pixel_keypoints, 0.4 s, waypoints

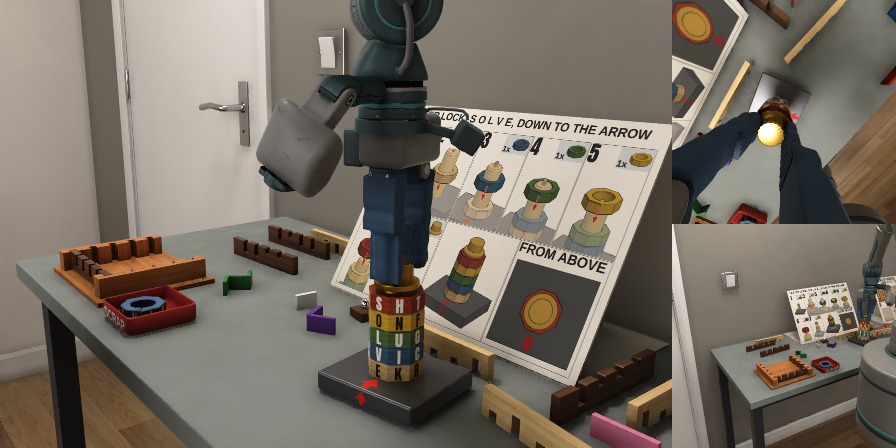R 52 43 679, 0 97 23, -57 19 -80, 31. Base. Camera 340, 0 -97 -24

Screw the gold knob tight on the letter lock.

R548380516555560488535560545 B500500500
